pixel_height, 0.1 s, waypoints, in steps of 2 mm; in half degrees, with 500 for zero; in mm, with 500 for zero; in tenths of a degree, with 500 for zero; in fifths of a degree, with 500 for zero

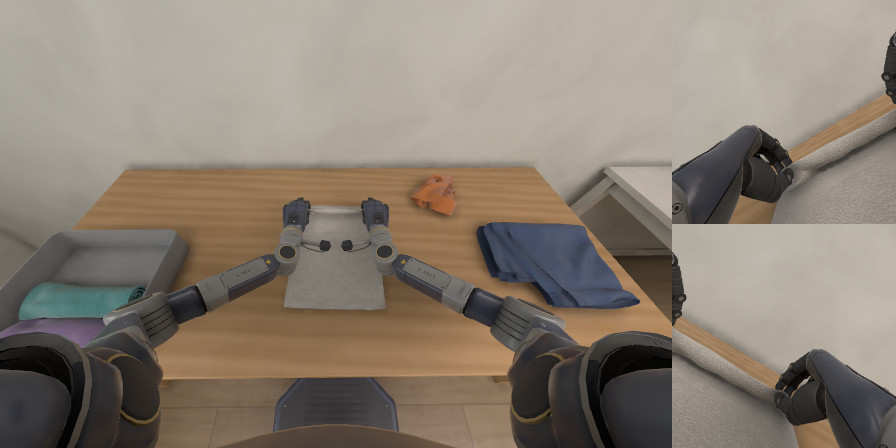R 101 586 520, -10 69 71, 2 -71 70, 0, tips 17 43 122, 21 58 125, 4 56 125, -13 52 122, -28 54 110. L -101 585 517, 10 69 71, 3 71 -70, 0, tips 16 -43 121, 21 -58 125, 4 -57 124, -12 -52 121, -28 -55 109. Base. Head 0 52. Camera 1423, 0 79 62, 100 0 0

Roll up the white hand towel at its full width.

R364214415497500500500t500509496i499490496m500496498r500500500l500500500 L306214416497500500500t501491497i499509497m500503499l500499500 B500500500 E501500
